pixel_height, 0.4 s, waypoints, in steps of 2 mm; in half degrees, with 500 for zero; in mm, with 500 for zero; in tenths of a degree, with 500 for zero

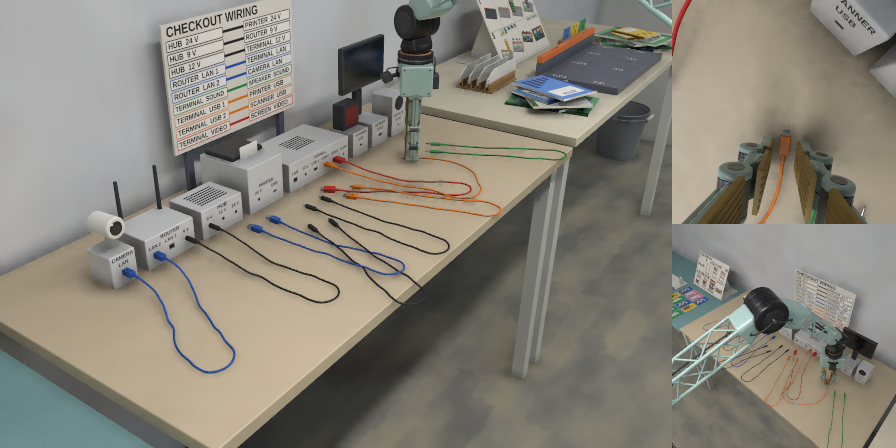R 196 739 1815, 0 100 0, 0 0 100, 26. Base. Camera 1567, 0 47 88, 100 1 0

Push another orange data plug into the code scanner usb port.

R410150413500500500500 B500500500
